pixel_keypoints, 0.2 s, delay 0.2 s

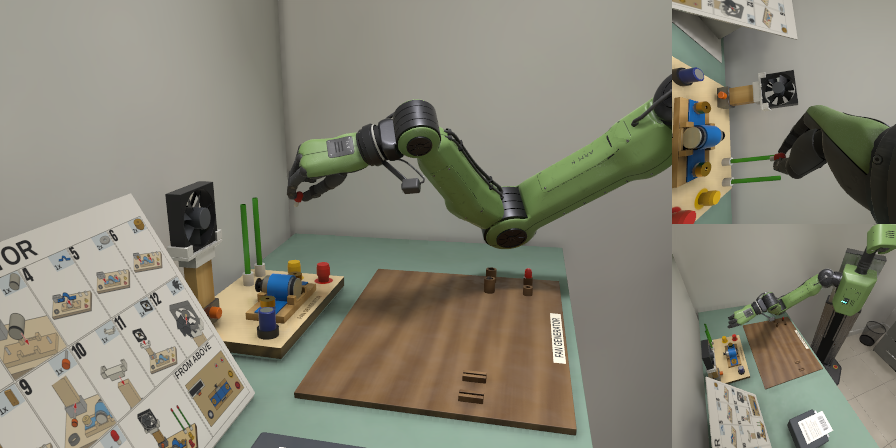R -58 -50 1031, -46 48 75, -88 -13 -46, 1, tips 16 36 125, 17 58 125, 7 45 63, -10 43 55. Base. Camera 428, -3 -96 -27

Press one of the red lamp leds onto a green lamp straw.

R457360515449443508440441514t501517494i502485494m500500500r500500500 B500500500
